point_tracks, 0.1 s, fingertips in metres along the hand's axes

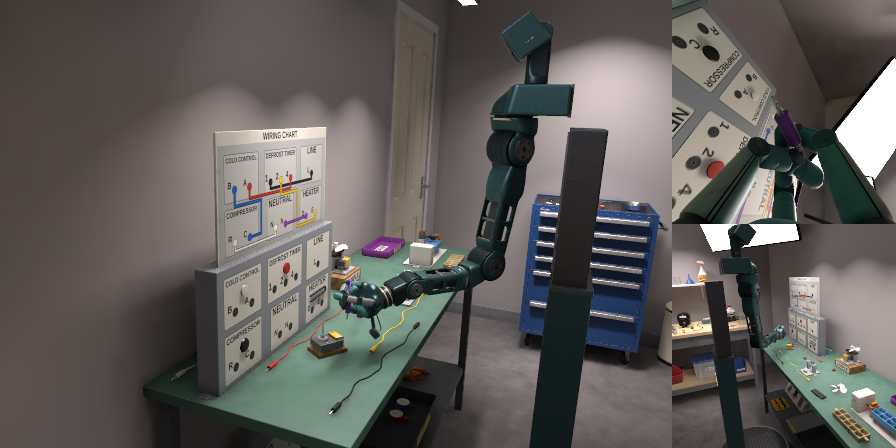R 2 183 1323, -72 -18 -67, 52 -78 -35, 16, tips 0 30 104, -3 -2 143, 13 -8 128. Base. Camera 1504, 3 -98 -21
0: (368.2, 299.3, 1.403)
1: (332.3, 300.4, 1.329)
2: (339.7, 289.9, 1.317)
3 thumb: (0.000, 0.030, 0.104)
4 index: (-0.003, -0.002, 0.143)
5 middle: (0.013, -0.008, 0.128)
base: (0.000, 0.000, 0.000)

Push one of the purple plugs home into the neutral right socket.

0: (368.4, 300.6, 1.404)
1: (331.9, 306.1, 1.331)
2: (341.7, 293.4, 1.311)
3 thumb: (0.000, 0.029, 0.106)
4 index: (-0.018, -0.010, 0.129)
5 middle: (0.014, -0.008, 0.129)
